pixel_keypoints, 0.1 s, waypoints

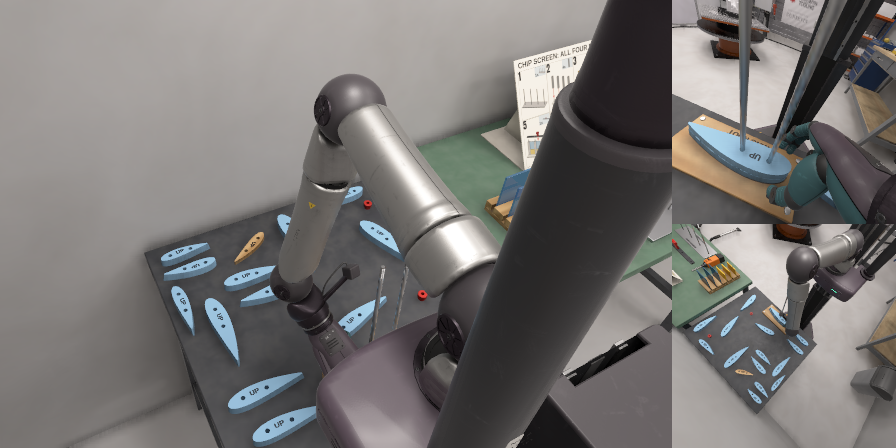R 41 280 1090, 26 56 79, 48 64 -60, 56, tips 15 11 124, 24 82 125, 6 82 125, -10 41 64, -22 40 58. Base. Camera 1041, 4 -71 -71

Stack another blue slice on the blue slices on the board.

R479617511474633512507665524t500499500i500501500m501500500r500499502l500500501 B500500500
